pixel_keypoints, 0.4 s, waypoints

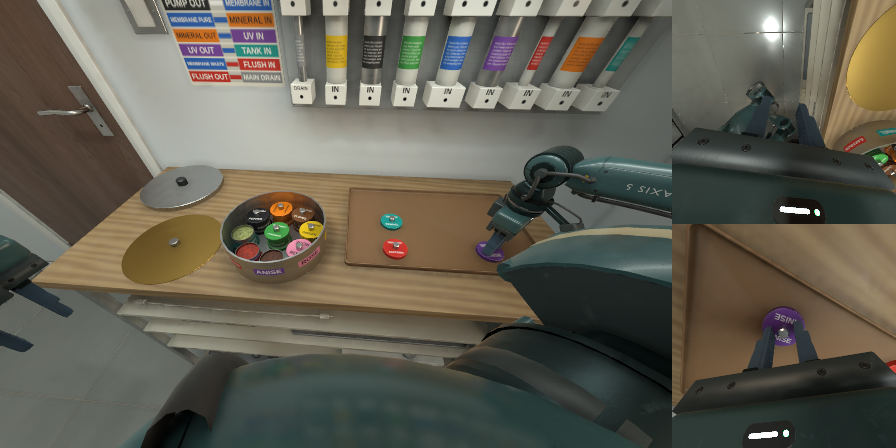R 368 53 526, 0 72 69, -81 41 -42, 28. L -393 134 296, 1 72 70, 32 -66 68, 36. Base. Head -26 44. Camera 1252, 0 -72 -70

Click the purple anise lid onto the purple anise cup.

R684474499658529492651536508 L112573497 B499500500
